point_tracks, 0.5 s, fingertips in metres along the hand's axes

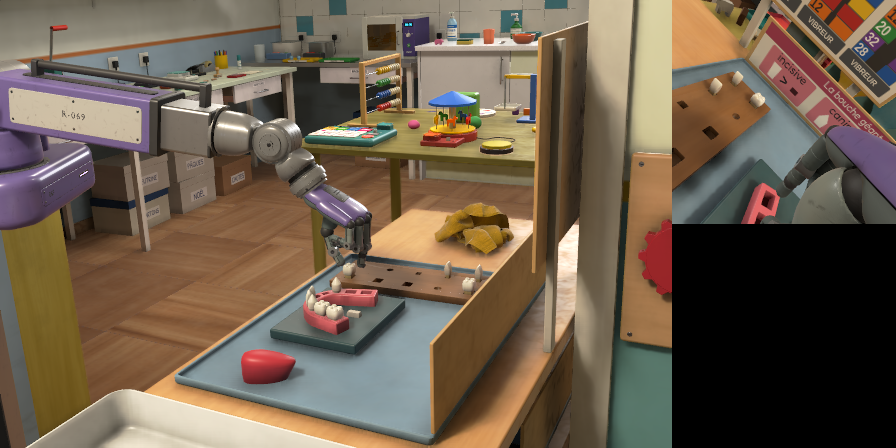R 24 59 1296, 4 96 29, 94 6 -33, 6, tips 16 30 122, 15 66 123, 6 36 86, -8 31 78, -18 32 70. Base. Camera 539, -5 -95 -30
0: (346.7, 188.6, 1.261)
1: (342.3, 257.9, 1.300)
2: (356.9, 259.0, 1.292)
3 thumb: (0.016, 0.030, 0.122)
4 index: (0.015, 0.066, 0.123)
5 middle: (0.006, 0.036, 0.086)
6 ring: (-0.008, 0.031, 0.078)
7 little: (-0.018, 0.032, 0.070)
base: (0.000, 0.000, 0.000)

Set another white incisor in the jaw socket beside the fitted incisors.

0: (412.8, 177.2, 1.323)
1: (409.0, 243.6, 1.362)
2: (419.9, 244.6, 1.354)
3 thumb: (0.015, 0.029, 0.122)
4 index: (0.015, 0.068, 0.123)
5 middle: (0.006, 0.037, 0.087)
7 little: (-0.018, 0.033, 0.070)
